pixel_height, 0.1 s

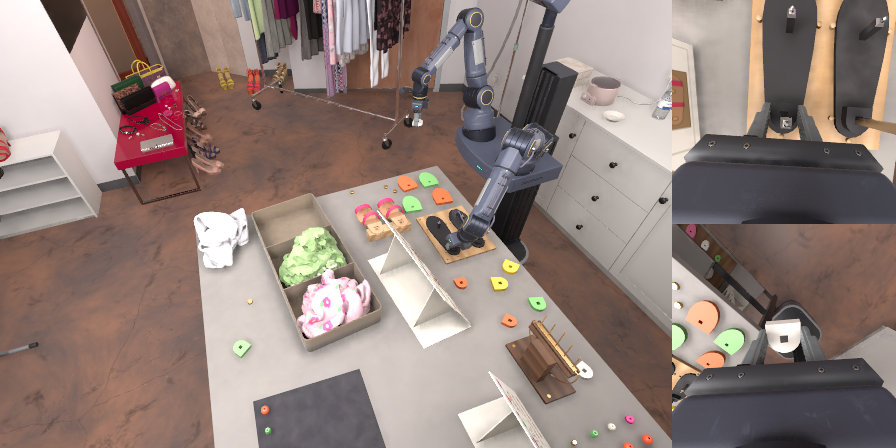R 330 1034 1699, 0 100 0, 35 0 94, 46. L 392 1202 1031, -12 91 41, 96 0 30, 37. Base. Camera 1241, -5 71 70, 100 7 0

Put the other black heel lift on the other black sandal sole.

R416120206500500500490 L453244037500500500515 B500500500
